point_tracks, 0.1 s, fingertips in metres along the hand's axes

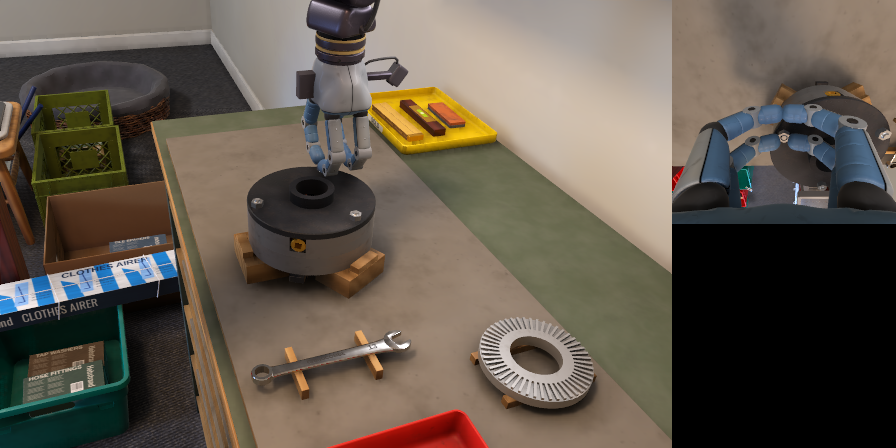R -3 -78 787, -5 82 56, 36 54 -76, 0, tips 18 -7 130, 18 6 130, -18 11 131, -18 -12 131. Base. Camera 483, 4 -83 -56
0: (337.5, 79.6, 0.719)
1: (330.5, 161.9, 0.795)
2: (335.8, 168.9, 0.780)
3 thumb: (0.018, -0.007, 0.130)
4 index: (0.018, 0.006, 0.130)
5 middle: (-0.018, 0.011, 0.131)
6 ring: (-0.018, -0.012, 0.131)
base: (0.000, 0.000, 0.000)

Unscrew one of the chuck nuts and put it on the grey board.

0: (336.2, 78.5, 0.722)
1: (327.9, 160.9, 0.797)
2: (335.8, 167.3, 0.783)
3 thumb: (0.018, -0.006, 0.129)
4 index: (0.018, 0.004, 0.129)
5 middle: (-0.018, 0.008, 0.129)
6 ring: (-0.018, -0.007, 0.129)
